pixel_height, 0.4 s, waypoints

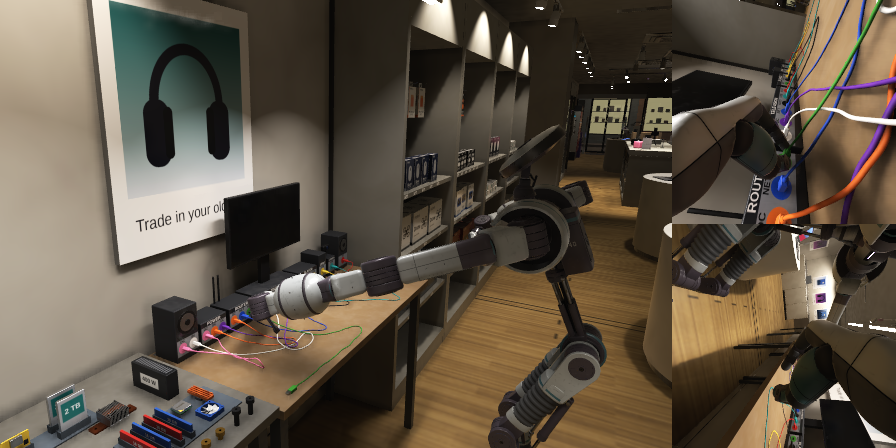R 579 697 2095, -74 66 -8, 0 -11 -99, 16, tips 21 33 153, 23 84 155, 9 54 92. L -305 778 1710, -55 63 54, -45 32 -83, 0, tips 17 -43 153, 26 -72 155, 9 -55 78. Base. Camera 835, 0 24 97, 100 -1 0

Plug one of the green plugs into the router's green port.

R456262137500500500501t500500500i500500500m500500500 L255311056497500502500t506480493i502521492m500500500 B500500500
